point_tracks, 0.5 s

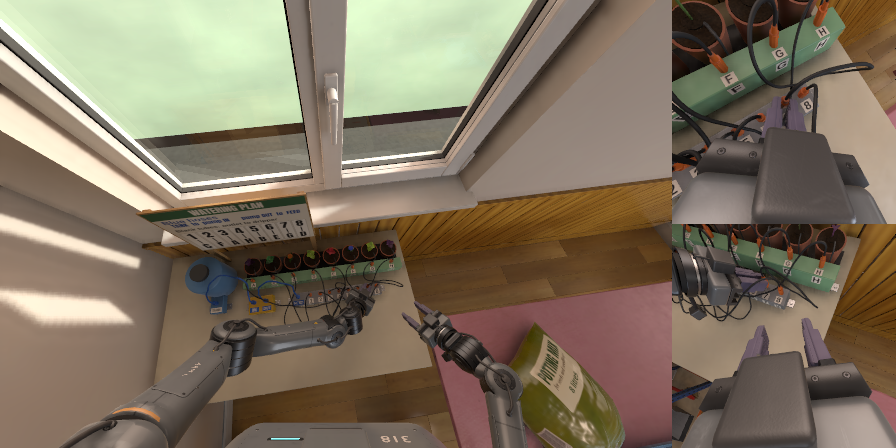R 263 302 774, -42 -20 89, 79 -56 24, 49. L 124 263 912, 36 -23 90, 85 49 -22, 10. Base. Head 0 66. Camera 1016, 0 -41 -91
0: (439.9, 332.4, 0.668)
1: (403.8, 317.1, 0.766)
2: (418.0, 303.9, 0.783)
10: (357.4, 303.9, 0.803)
11: (368.7, 289.6, 0.909)
12: (362.1, 285.5, 0.915)
base: (0.000, 0.000, 0.000)
head: (0.000, 1.154)

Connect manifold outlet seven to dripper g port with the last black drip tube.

0: (440.5, 333.3, 0.668)
1: (399.7, 322.3, 0.760)
2: (422.9, 300.5, 0.788)
10: (357.4, 303.8, 0.803)
11: (367.6, 288.8, 0.910)
12: (363.2, 286.1, 0.914)
